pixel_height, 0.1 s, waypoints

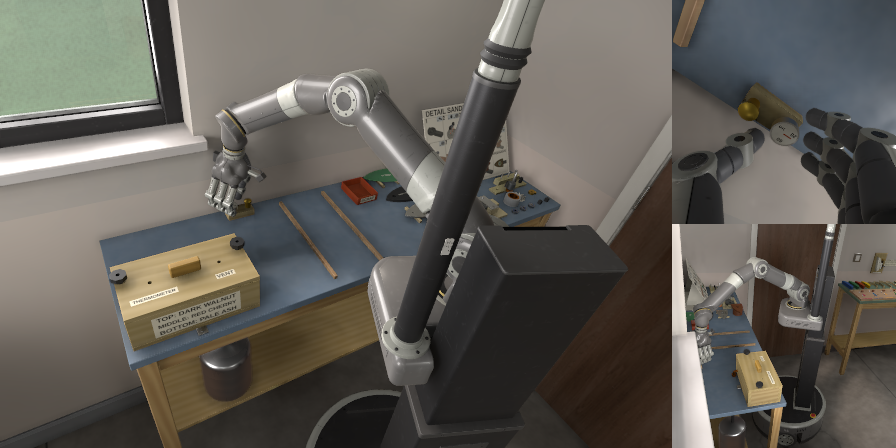R -237 802 1050, -10 99 9, -42 4 -91, 46, tips 0 -36 176, 30 34 178, 0 34 179, -30 34 178. Base. Camera 866, 7 63 77, 99 -11 0

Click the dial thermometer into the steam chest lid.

R231203046500501501501t500500500i500500500m500500500r500500500 B500500500
